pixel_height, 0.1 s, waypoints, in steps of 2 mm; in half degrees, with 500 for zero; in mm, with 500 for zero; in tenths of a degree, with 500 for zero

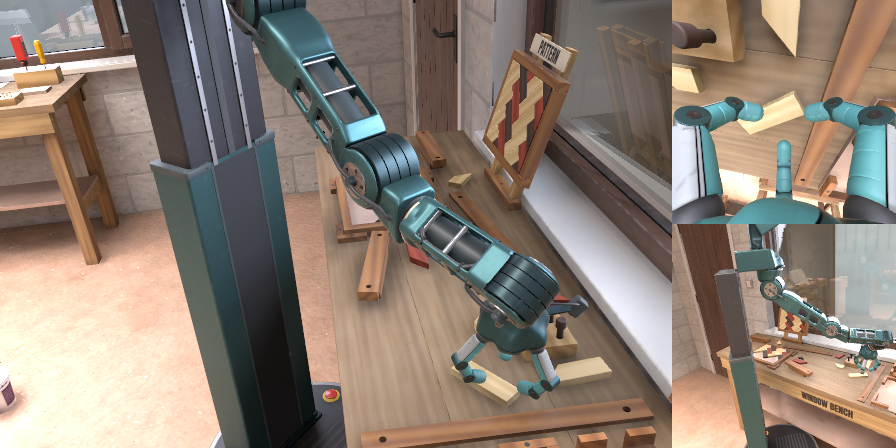R 179 640 669, -6 99 14, -33 11 -94, 52, tips 0 -34 139, 30 17 139, -29 17 138. Base. Camera 1479, -5 48 88, 100 10 0

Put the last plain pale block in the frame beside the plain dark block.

R501381414490500496501t500500500i500500500m500500500 B500500500
